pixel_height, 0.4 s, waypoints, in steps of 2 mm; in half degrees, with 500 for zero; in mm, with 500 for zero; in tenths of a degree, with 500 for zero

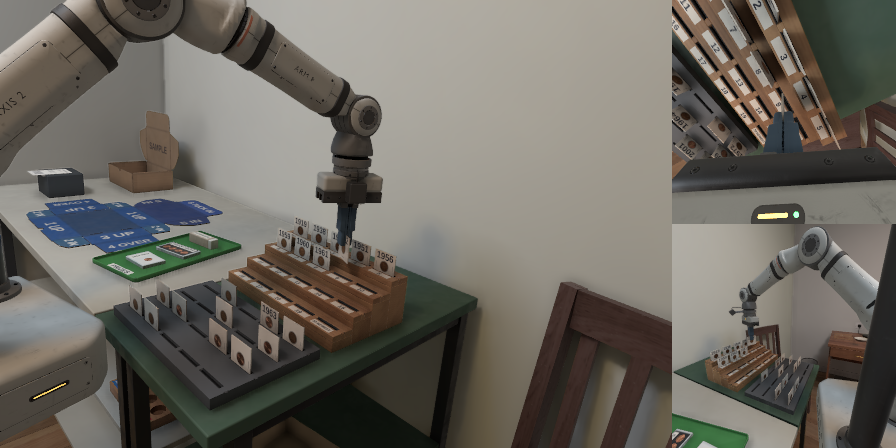R 36 267 821, -1 100 -1, 95 1 32, 0. Base. Camera 1238, 2 28 96, 100 -8 0

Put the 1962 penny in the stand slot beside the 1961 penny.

R342251472500454500499 B500500500
